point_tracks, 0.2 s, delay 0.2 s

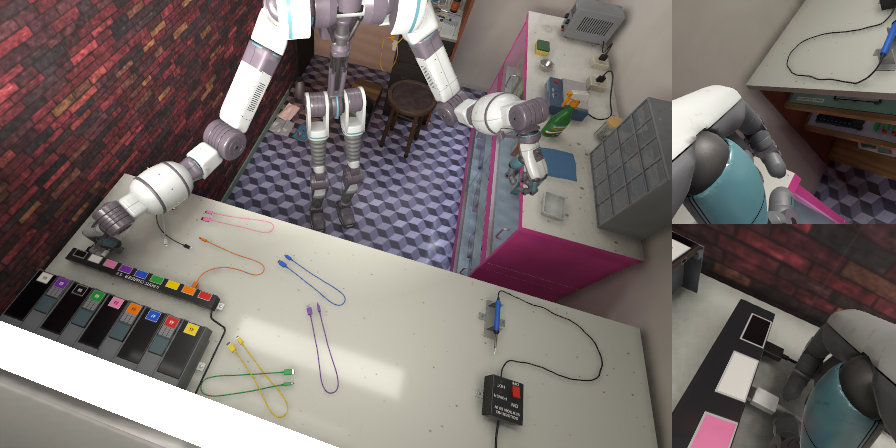R -795 86 1173, -9 58 81, -91 -37 17, 5, tips 24 40 134, 26 76 135, 8 55 93. L 624 -130 1152, -4 50 87, -54 -74 40, 2, tips 24 -42 133, 27 -75 135, 9 -54 93. Base. Camera 1102, 5 -50 -86
0: (93.5, 227.8, 1.077)
1: (113.1, 248.6, 1.171)
2: (107.4, 245.8, 1.175)
3: (0.024, 0.040, 0.134)
4: (0.026, 0.076, 0.135)
5: (0.008, 0.055, 0.093)
10: (533.9, 162.9, 1.048)
11: (512.3, 183.4, 1.156)
12: (517.2, 187.8, 1.147)
13: (0.024, -0.042, 0.133)
14: (0.027, -0.075, 0.135)
15: (0.009, -0.054, 0.093)
base: (0.000, 0.000, 0.000)

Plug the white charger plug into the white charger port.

0: (93.5, 227.7, 1.076)
1: (112.6, 248.2, 1.172)
2: (108.0, 246.0, 1.175)
3: (0.024, 0.045, 0.133)
4: (0.027, 0.070, 0.135)
10: (533.8, 163.0, 1.049)
11: (512.2, 183.5, 1.157)
12: (517.2, 187.9, 1.148)
14: (0.026, -0.075, 0.135)
